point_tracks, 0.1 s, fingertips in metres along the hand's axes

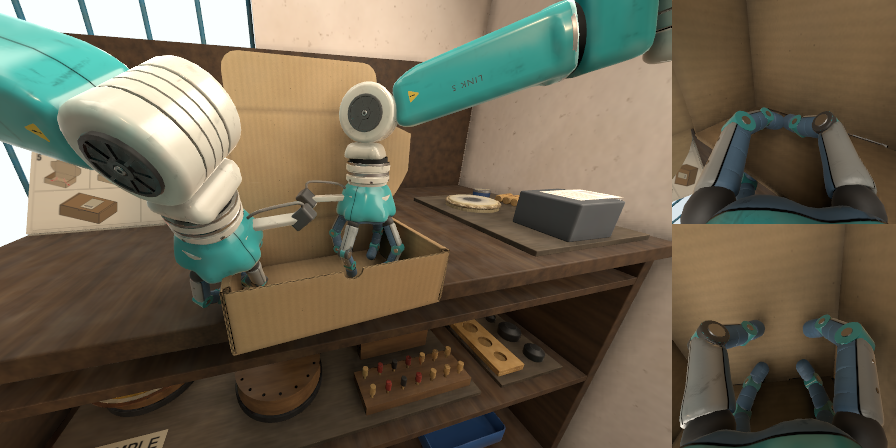R 43 59 386, -1 93 36, 56 -29 78, 48, tips 0 -33 121, 33 0 122, 0 28 121, -32 0 121. L -129 71 320, -11 60 79, 88 43 -20, 11, tips 0 8 120, 9 0 120, 0 -17 118, -17 0 118. Base. Head -5 21. Camera 203, 0 -94 -35
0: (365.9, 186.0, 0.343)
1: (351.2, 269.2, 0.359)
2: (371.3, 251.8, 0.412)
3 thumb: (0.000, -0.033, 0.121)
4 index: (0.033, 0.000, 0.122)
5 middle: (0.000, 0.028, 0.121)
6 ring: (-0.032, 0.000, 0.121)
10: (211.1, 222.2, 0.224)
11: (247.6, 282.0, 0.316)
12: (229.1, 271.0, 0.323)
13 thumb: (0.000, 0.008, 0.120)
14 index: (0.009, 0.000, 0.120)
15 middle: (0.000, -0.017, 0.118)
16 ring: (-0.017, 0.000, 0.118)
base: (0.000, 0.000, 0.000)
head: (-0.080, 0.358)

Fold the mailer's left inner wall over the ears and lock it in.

0: (369.2, 195.2, 0.349)
1: (352.6, 279.3, 0.359)
2: (376.9, 256.9, 0.423)
3 thumb: (0.000, -0.038, 0.123)
4 index: (0.037, 0.000, 0.123)
5 middle: (0.000, 0.039, 0.123)
6 ring: (-0.038, 0.000, 0.123)
10: (209.6, 243.9, 0.229)
11: (240.9, 294.9, 0.321)
12: (228.9, 287.7, 0.325)
13 thumb: (0.001, -0.009, 0.108)
14 index: (-0.015, 0.000, 0.101)
15 middle: (0.000, -0.001, 0.109)
16 ring: (0.000, 0.000, 0.108)
